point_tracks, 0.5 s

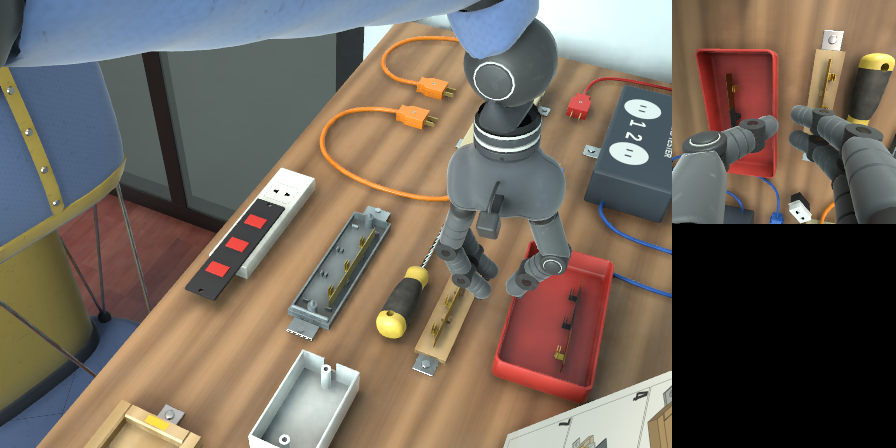R 177 57 790, 12 74 66, -90 -20 38, 12, tips 0 -18 177, 15 17 178, -15 17 178. Base. Camera 660, 1 -71 -70
0: (503.4, 190.3, 0.711)
1: (514.5, 279.1, 0.784)
2: (485.0, 272.5, 0.796)
3: (0.000, -0.018, 0.177)
4: (0.015, 0.017, 0.178)
5: (-0.015, 0.017, 0.178)
base: (0.000, 0.000, 0.000)

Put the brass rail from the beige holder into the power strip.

0: (469.1, 190.2, 0.716)
1: (469.8, 276.7, 0.795)
2: (441.6, 267.2, 0.805)
3: (0.000, -0.017, 0.177)
